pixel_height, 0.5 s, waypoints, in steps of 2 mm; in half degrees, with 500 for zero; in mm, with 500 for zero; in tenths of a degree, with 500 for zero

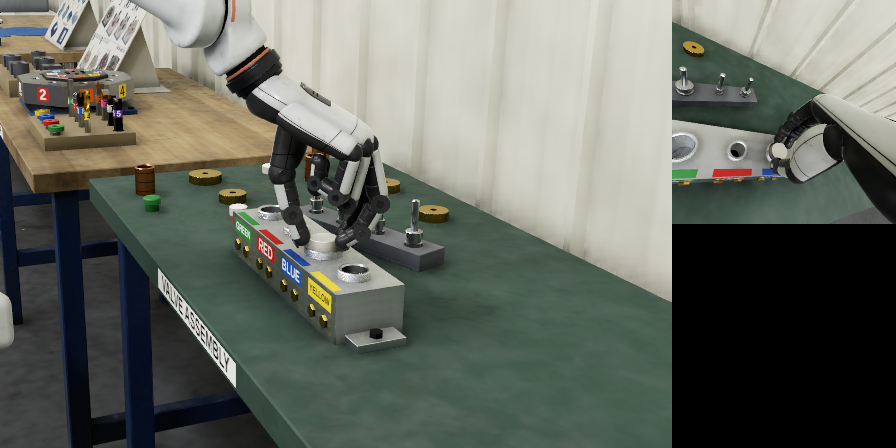R -2 337 1013, 1 100 1, 100 -1 1, 28, tips 21 39 177, 34 88 179, 9 89 177, -14 61 79, -31 59 72. Base. Camera 1275, 1 31 95, 100 -3 0

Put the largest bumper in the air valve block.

R324232467500499500511t500494500i500508500m500508501r500499502l501499502 B500500500
